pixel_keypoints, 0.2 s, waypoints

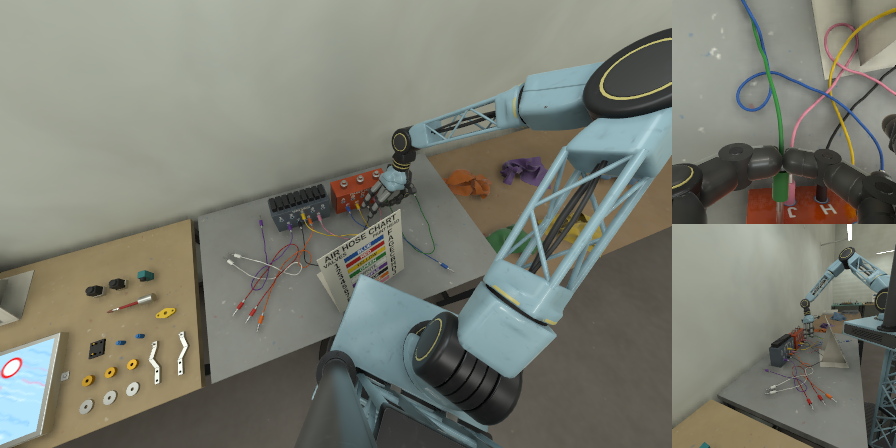R 215 -78 918, -7 69 72, -93 21 -29, 0, tips 0 -14 158, 30 96 176, 0 8 160, -30 96 176. Camera 867, 0 -46 -89

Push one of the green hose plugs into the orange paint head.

R558431507552467504548469504t500504498i500499500m500494497r500500500
